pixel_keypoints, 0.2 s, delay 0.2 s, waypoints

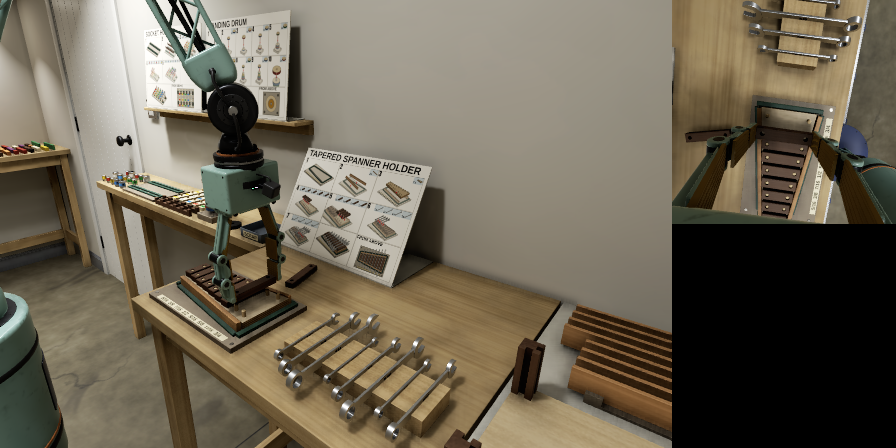R -170 114 849, 2 93 36, -66 29 -70, 103. Base. Camera 481, -1 -94 -34

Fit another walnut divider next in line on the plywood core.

R410504501436571495392602502 B500500500
